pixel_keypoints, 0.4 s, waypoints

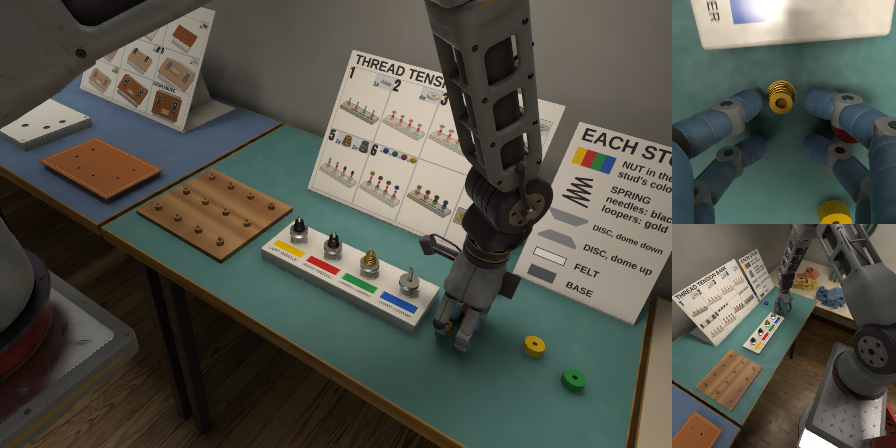R 187 157 713, -7 78 62, 58 -48 66, 26, tips 18 -21 147, 18 21 146, -18 21 147, -18 -21 147. Base. Camera 575, 6 -78 -62

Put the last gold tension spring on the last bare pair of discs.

R640571505615667506626642502t500504500i500497500m500496500r500504500
